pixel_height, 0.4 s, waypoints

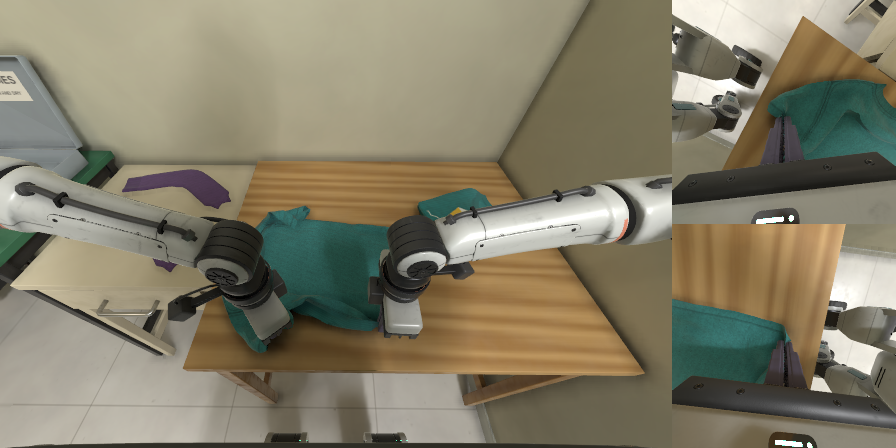R 96 507 179, 0 100 -1, -5 -1 -100, 3. L -123 502 169, 0 100 0, -62 0 79, 3. Base. Head 0 49. Camera 542, 0 75 66, 100 0 0

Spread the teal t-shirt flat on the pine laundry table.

R385329034500505499501 L263336038499518500499 B500500500
